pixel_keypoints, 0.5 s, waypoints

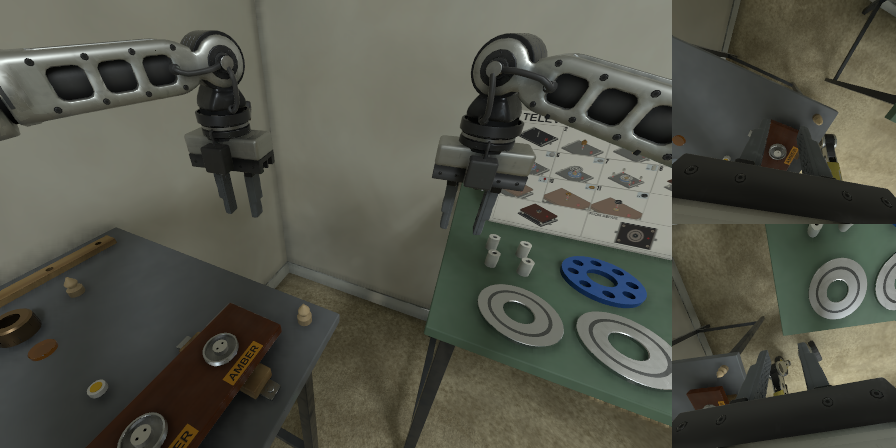R 191 -3 434, 0 83 56, 93 20 -29, 36. L -152 -28 468, 0 83 56, 97 14 -21, 36. Base. Head 6 34. Camera 1239, 0 -83 -56

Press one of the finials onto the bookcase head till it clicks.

R524465602503553585538566588 L286421595328518582302511581 B500500500 E499500
